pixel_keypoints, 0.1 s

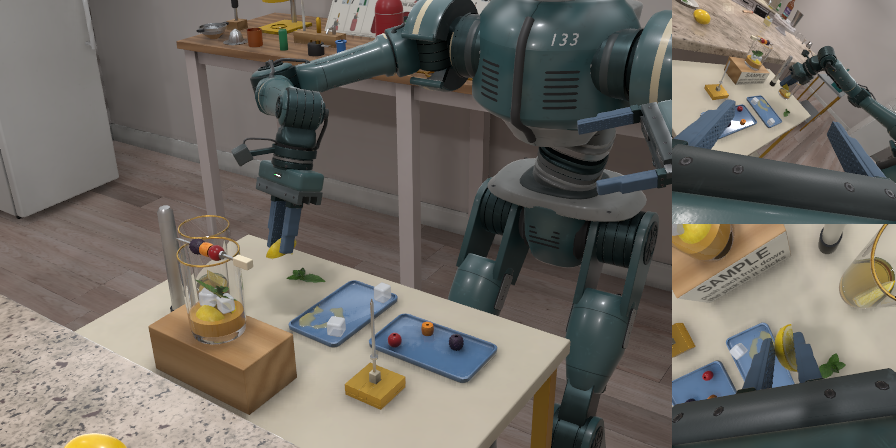R -86 29 1257, -16 97 19, -63 -24 74, 23. L 354 -94 1096, -96 19 19, -1 -74 67, 110. Base. Camera 695, -6 -90 -44

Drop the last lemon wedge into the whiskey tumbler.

R433390497431508504421497504 L847369500
